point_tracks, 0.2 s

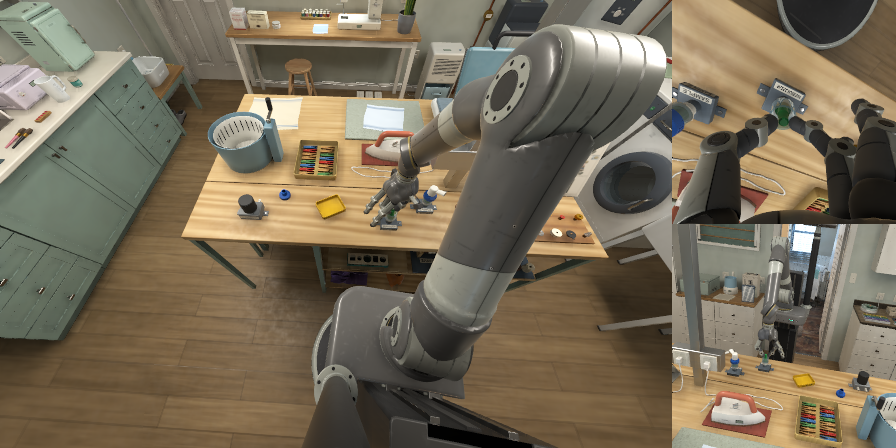R 217 -57 851, 0 50 87, -93 31 -18, 14, tips 0 -20 175, 30 96 176, 0 17 178, -30 95 176. Base. Camera 819, 0 -50 -87
0: (400.1, 187.8, 0.748)
1: (396.1, 206.6, 0.855)
2: (388.2, 209.2, 0.848)
3: (0.000, -0.020, 0.175)
4: (0.030, 0.096, 0.176)
5: (0.000, 0.017, 0.178)
6: (-0.030, 0.095, 0.176)
base: (0.000, 0.000, 0.000)

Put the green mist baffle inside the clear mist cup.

0: (400.3, 187.6, 0.748)
1: (396.8, 206.2, 0.855)
2: (387.7, 209.3, 0.848)
3: (0.000, -0.022, 0.175)
4: (0.030, 0.102, 0.173)
5: (0.000, 0.021, 0.178)
6: (-0.030, 0.102, 0.173)
